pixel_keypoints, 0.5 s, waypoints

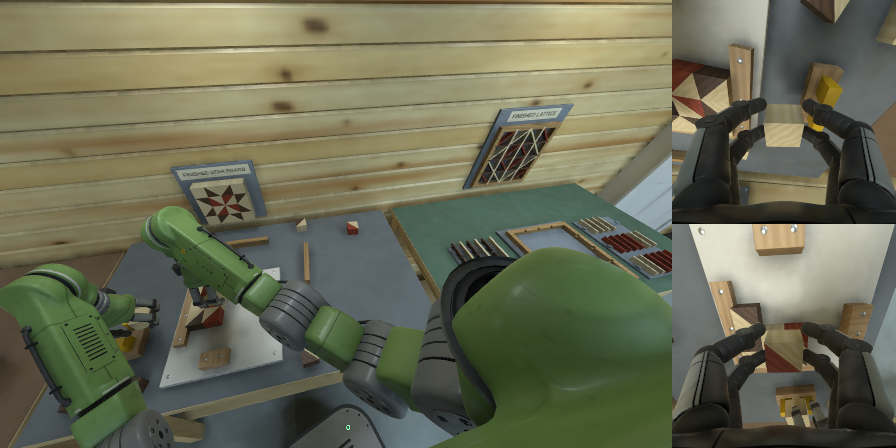R -338 191 633, 0 72 70, 18 68 -71, 39, tips 18 -28 146, 18 27 147, -18 28 147, -18 -28 147. L -519 259 591, -8 57 82, -92 27 -28, 39, tips 18 27 146, 18 -27 146, -18 -28 146, -18 28 147. Base. Camera 715, 0 -71 -70

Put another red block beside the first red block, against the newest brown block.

R362562500382588495378611505t500500500i500500500m500481495r500519495 L270628500289652498319637502t500500500i500500500m500519494r500481494 B494480510
